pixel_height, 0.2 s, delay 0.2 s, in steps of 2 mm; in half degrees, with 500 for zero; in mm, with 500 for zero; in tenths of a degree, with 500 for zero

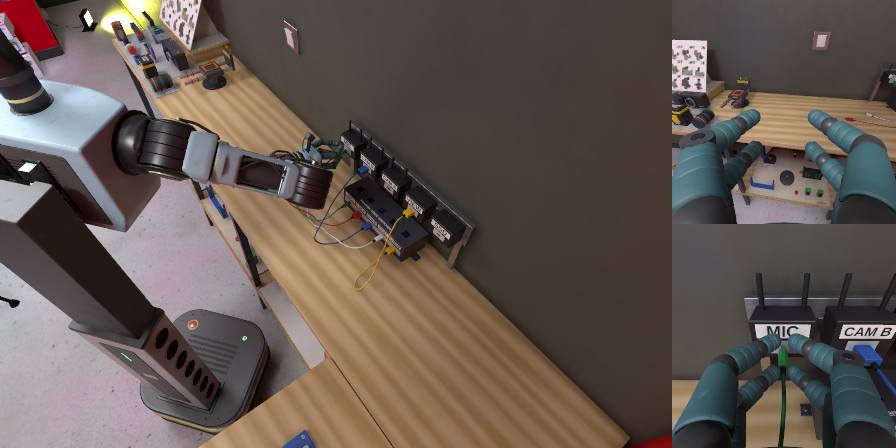R -1 818 933, 80 21 56, 58 -1 -82, 5, tips 19 -10 131, 19 12 131, -19 11 131, -19 -11 131. L -799 684 1012, 72 21 67, 68 0 -73, 44, tips 19 30 131, 19 -30 131, -19 -30 131, -19 30 131. Base. Camera 1852, 0 79 62, 100 0 0

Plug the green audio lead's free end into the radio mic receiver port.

R338149517500500500495t500523486i500466478m500465476r500535476 L069099584t500500500i500500500m500500500r500500500 B500500500
